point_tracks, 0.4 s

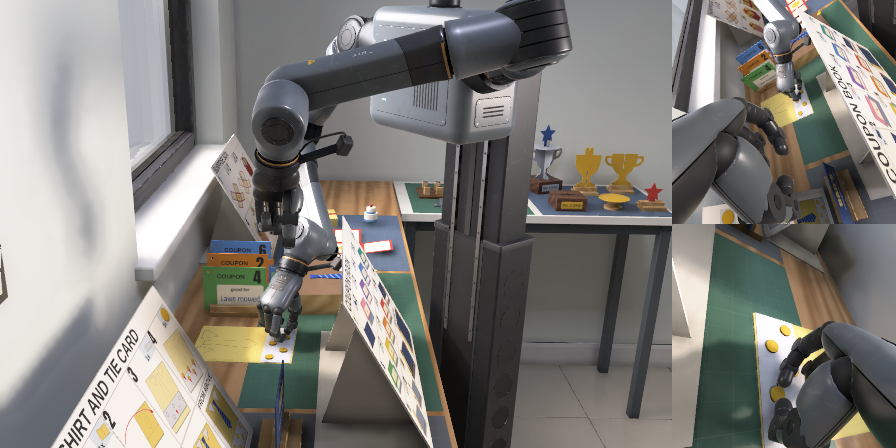R -113 240 1511, -1 95 32, -55 26 -79, 4, tips 17 29 108, 25 55 109, 6 45 65, -13 42 58. L -75 36 1085, 4 99 12, 23 11 -97, 10, tips 17 -28 107, 26 -65 109, 6 -44 74, -13 -40 67. Base. Camera 717, 1 -95 -32
0: (280.9, 284.6, 1.472)
1: (285.1, 334.6, 1.521)
2: (278.0, 339.1, 1.502)
3: (0.017, 0.029, 0.108)
4: (0.025, 0.055, 0.109)
5: (0.006, 0.045, 0.065)
6: (-0.013, 0.042, 0.058)
10: (282.3, 167.3, 1.070)
11: (287.4, 248.1, 1.070)
12: (284.2, 245.2, 1.099)
13: (0.017, -0.028, 0.107)
14: (0.026, -0.065, 0.109)
15: (0.006, -0.044, 0.074)
16: (-0.013, -0.040, 0.067)
base: (0.000, 0.000, 0.000)

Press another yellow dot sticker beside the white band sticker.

0: (280.9, 286.2, 1.473)
1: (285.5, 335.9, 1.523)
2: (277.6, 340.9, 1.502)
3: (0.017, 0.027, 0.108)
4: (0.025, 0.058, 0.110)
6: (-0.013, 0.041, 0.059)
10: (282.0, 167.7, 1.070)
11: (287.2, 248.6, 1.070)
12: (283.9, 245.6, 1.099)
13: (0.018, -0.027, 0.107)
14: (0.026, -0.066, 0.109)
